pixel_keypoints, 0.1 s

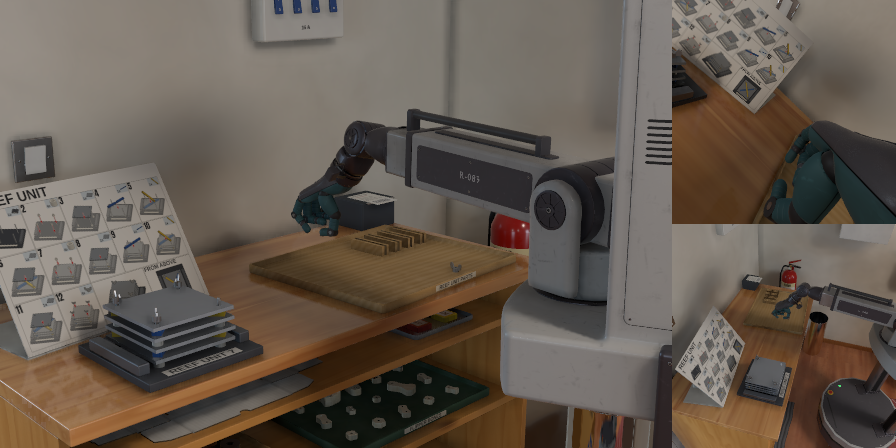R -39 24 1819, -1 97 24, -78 -16 60, 10, tips 18 27 104, 18 68 105, 7 37 87, -9 31 79, -18 32 71. Base. Camera 627, -1 -97 -25

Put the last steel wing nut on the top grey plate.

R501425519505513519497511519t500500500i500500500m500500500r500500500l500500501 B500500500
